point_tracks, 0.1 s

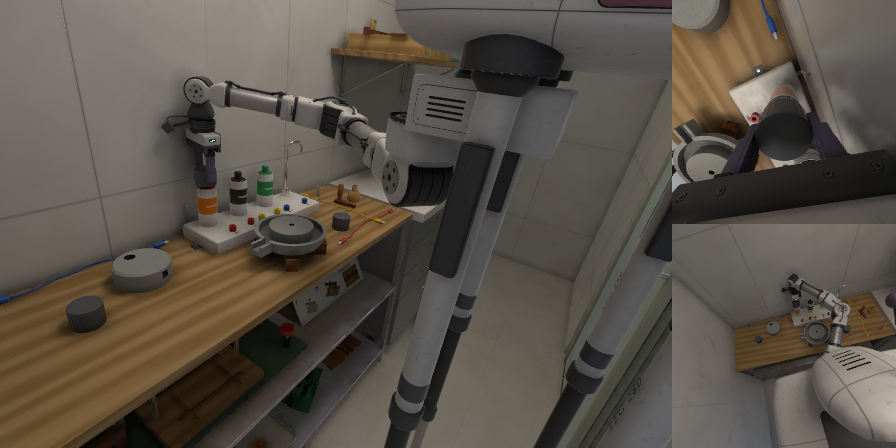R -370 -141 990, -10 90 42, -69 -37 62, 58. Base. Camera 1325, 10 -90 -43
0: (201.4, 130.2, 0.939)
1: (210.5, 177.1, 0.965)
2: (197.9, 169.4, 1.014)
base: (0.000, 0.000, 0.000)

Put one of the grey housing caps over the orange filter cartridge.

0: (202.0, 135.1, 0.945)
1: (211.6, 180.9, 0.977)
2: (198.1, 174.4, 1.014)
